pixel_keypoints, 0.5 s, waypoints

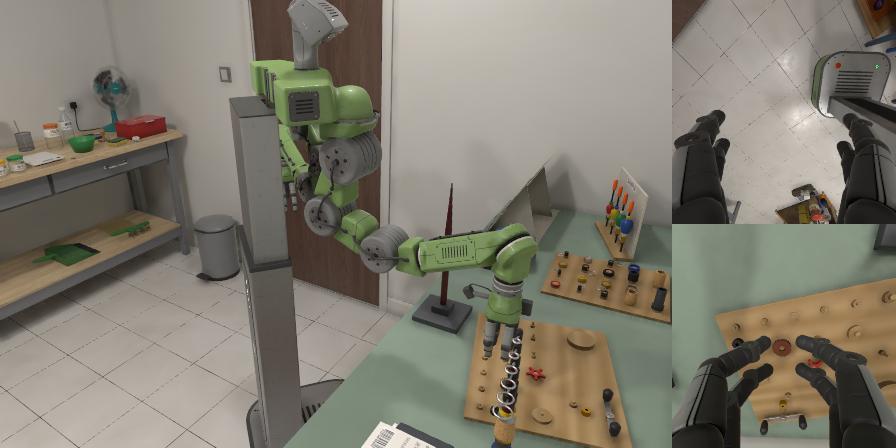R 361 273 1095, 3 91 41, 48 -38 79, 27, tips 19 -21 147, 18 21 147, -18 21 147, -18 -21 147. L -188 -82 1881, 2 91 41, 28 39 -88, 126, tips 18 74 147, 18 -74 147, -18 -74 147, -18 74 147. Base. Camera 820, -3 -91 -41

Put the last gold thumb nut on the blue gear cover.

R666613501659689503663674499t500500501i500500500m500500500r500500500 L448421501454477501446457501 B501493502
